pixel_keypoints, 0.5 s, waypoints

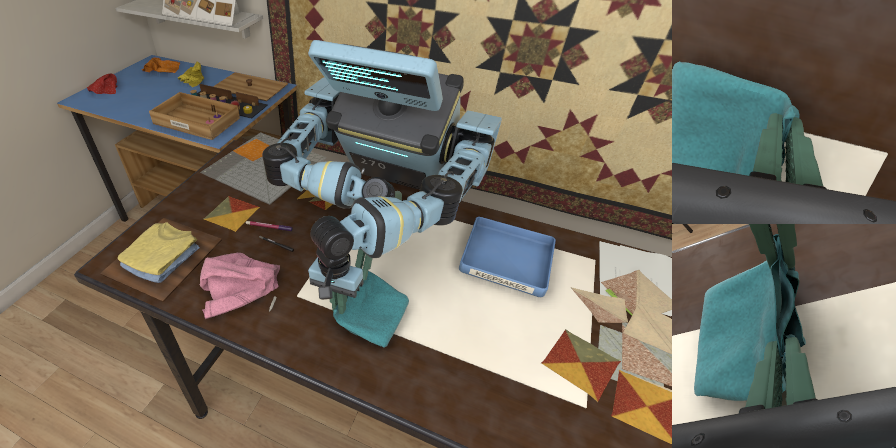R 62 126 1088, -21 98 -1, -91 -19 36, 6. L 7 193 1022, 7 79 60, -90 -21 39, 6. Base. Camera 900, -1 -74 -68

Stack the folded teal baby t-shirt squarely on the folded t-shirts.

R548469451542544451528538453 L512529440506587446519594444 B500500500
